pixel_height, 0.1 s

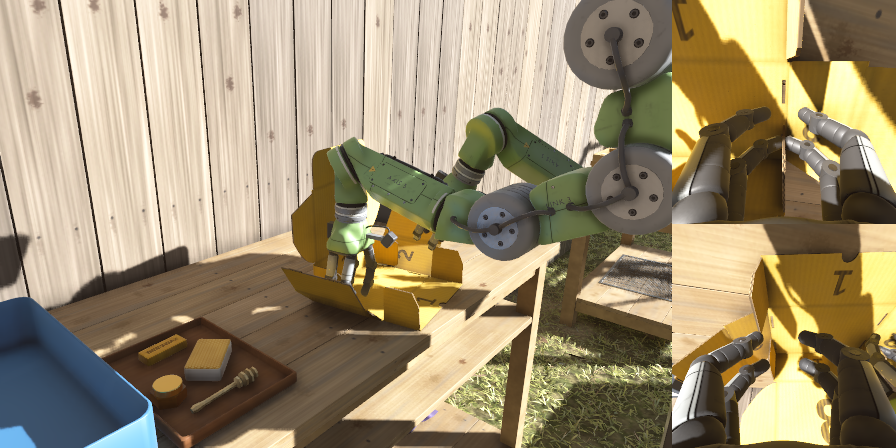R 201 371 1025, -36 90 23, -53 0 -85, 38, tips 18 -30 147, 18 24 147, -18 26 147, -18 -26 147. L 28 439 896, 0 100 0, -53 0 -85, 29, tips 19 23 147, 18 -23 146, -18 -7 143, -18 7 143. Base. Camera 480, 0 32 95, 100 0 0

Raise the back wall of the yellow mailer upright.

R443233112510500517482t500509498i500485496m500484496r500516496 L350292039500500500499t500500500i500500500m500511495r500489495 B500500500
